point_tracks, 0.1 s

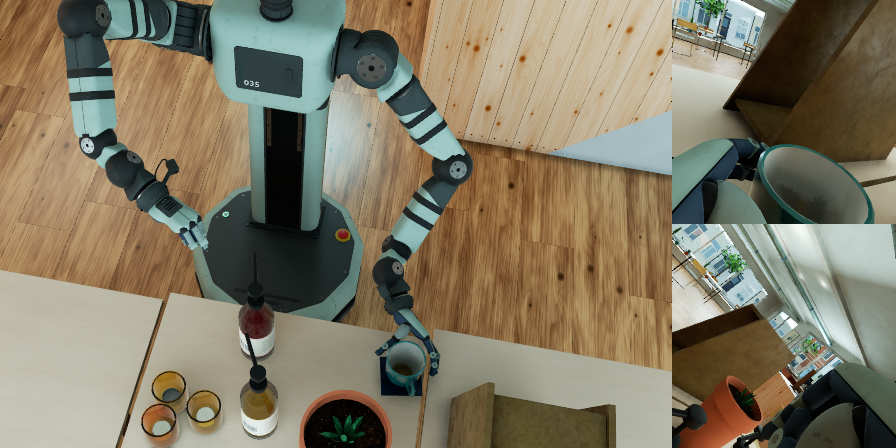R -249 42 1582, 38 77 50, 67 15 -73, 0, tips 18 37 68, 14 40 105, 5 37 63, -8 34 56. L 149 297 1798, -33 92 -21, -95 -31 11, 81, tips 13 22 97, 17 -102 97, 4 -98 100, -10 -99 97. Camera 1715, 6 -55 -83
0: (171.3, 194.5, 1.522)
1: (199.2, 244.3, 1.590)
2: (205.1, 246.1, 1.575)
3: (0.018, 0.037, 0.068)
4: (0.014, 0.040, 0.105)
5: (0.005, 0.037, 0.063)
6: (-0.008, 0.034, 0.056)
10: (422.1, 309.5, 1.823)
11: (382.5, 355.0, 1.803)
12: (427.6, 370.4, 1.793)
13: (0.013, 0.022, 0.097)
14: (0.017, -0.102, 0.097)
15: (0.004, -0.098, 0.100)
16: (-0.010, -0.099, 0.097)

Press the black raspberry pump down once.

0: (171.2, 194.5, 1.522)
1: (199.2, 244.4, 1.590)
2: (205.0, 246.1, 1.575)
5: (0.005, 0.037, 0.062)
6: (-0.009, 0.034, 0.056)
10: (423.8, 305.5, 1.826)
11: (384.4, 350.9, 1.805)
12: (429.2, 366.2, 1.795)
13: (0.013, 0.028, 0.092)
14: (0.017, -0.106, 0.093)
15: (0.004, -0.106, 0.094)
16: (-0.010, -0.107, 0.091)
